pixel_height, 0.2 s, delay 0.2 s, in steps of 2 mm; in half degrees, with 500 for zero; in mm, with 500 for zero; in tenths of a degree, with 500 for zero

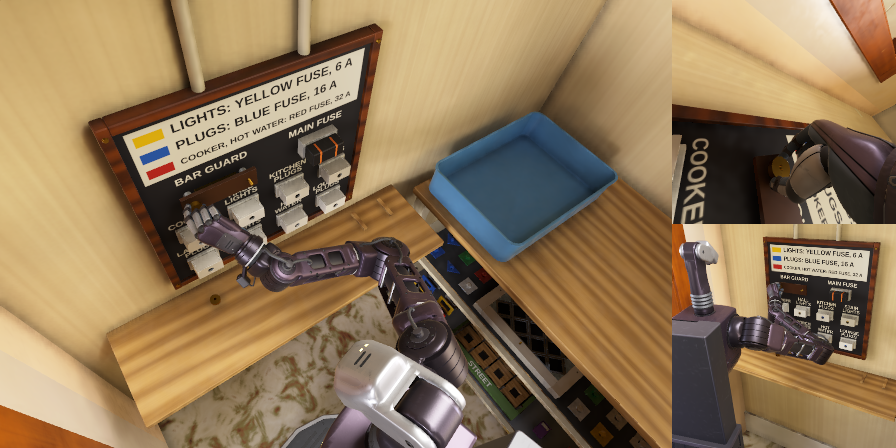R -211 712 490, -57 1 82, -59 -70 -41, 10, tips 9 24 104, 14 55 105, 6 38 53, -8 35 47, -18 36 42. Base. Camera 1906, 7 83 55, 100 -8 0

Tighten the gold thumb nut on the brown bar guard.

R195209598488501517490t512534483i505468483m500499500r499501500l500500500 B500500500
